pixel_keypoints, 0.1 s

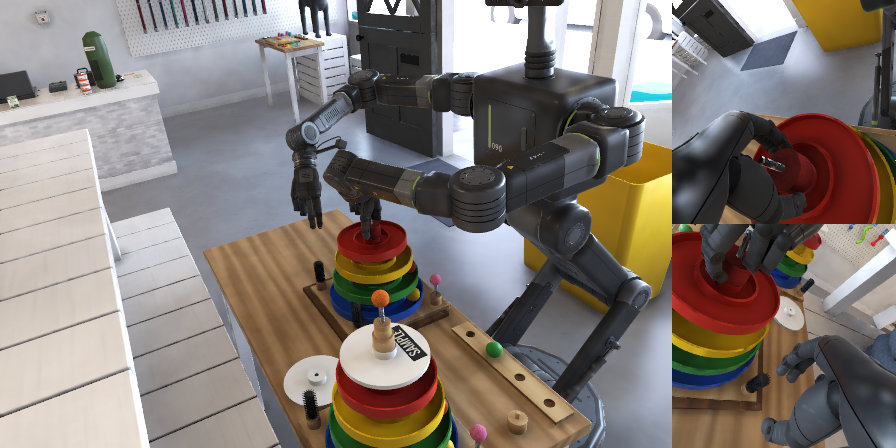R -52 -15 1381, 10 87 48, 3 48 -88, 49, tips 15 15 124, 23 79 125, 6 79 125, -10 41 66, -21 39 60. L 84 10 1268, 11 88 47, -32 48 -82, 45, tips 15 -16 124, 24 -76 126, 7 -76 125, -10 -42 56, -22 -42 51. Base. Camera 845, -10 -87 -48

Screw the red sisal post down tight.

R474429500t500500500i500500500m500500500r500500500l500500500 L530437498536514495530493503t500501500i500497500m500496500r500500505l501502505 B500500500
